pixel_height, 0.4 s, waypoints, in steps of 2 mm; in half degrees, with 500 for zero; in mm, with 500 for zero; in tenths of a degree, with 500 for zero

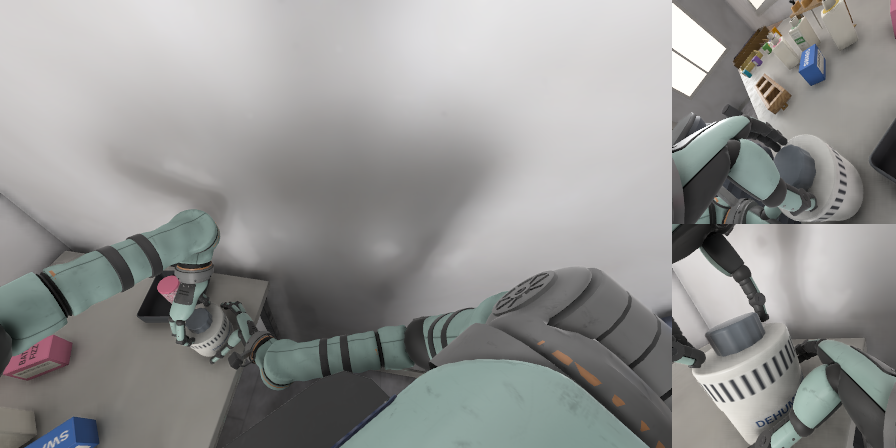R -264 633 217, -90 42 -7, -8 0 100, 81, tips 13 -23 96, 18 101 96, 4 102 97. L -280 551 212, 0 100 0, 18 0 98, 64, tips 13 -1 104, 17 -78 105, 4 -78 105. Base. Camera 1460, 2 75 67, 100 -3 0

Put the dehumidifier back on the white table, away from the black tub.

R226328420t500500500i500501499m500500501 L196319454500446500500t500500500i500500500m500500500 B500500500
